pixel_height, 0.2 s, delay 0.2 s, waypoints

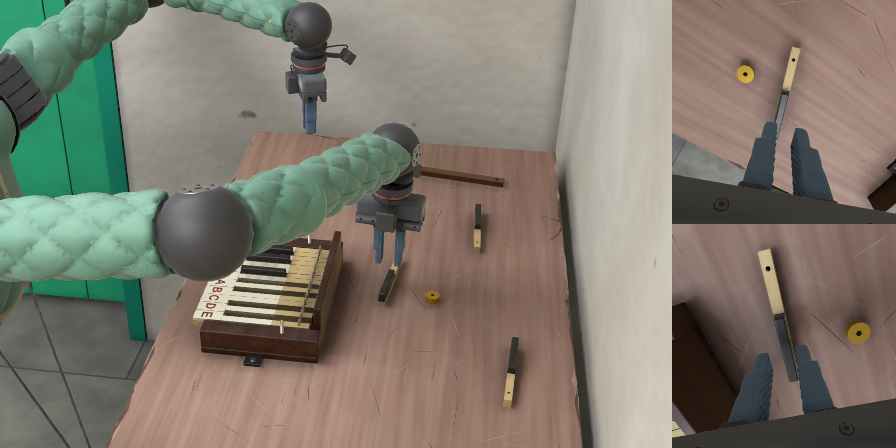R 97 953 1422, 0 100 0, 96 0 -26, 22. L -47 881 1785, 0 100 0, 22 0 -98, 15. Base. Camera 1024, 0 53 85, 100 -1 0

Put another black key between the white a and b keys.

R388263055500501500500 L308124143500501500500 B500500500
